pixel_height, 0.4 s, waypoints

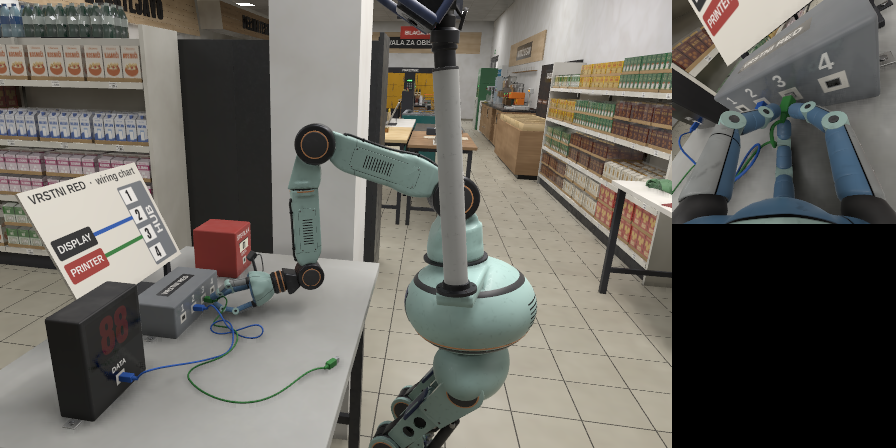R -301 557 1147, -95 22 -22, 10 88 46, 11, tips 0 -13 147, 12 8 147, -12 7 147. Base. Camera 599, 1 29 96, 100 -2 0

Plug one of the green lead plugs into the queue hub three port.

R216297043500500500489t500507497i491494496m508494496 B500500500
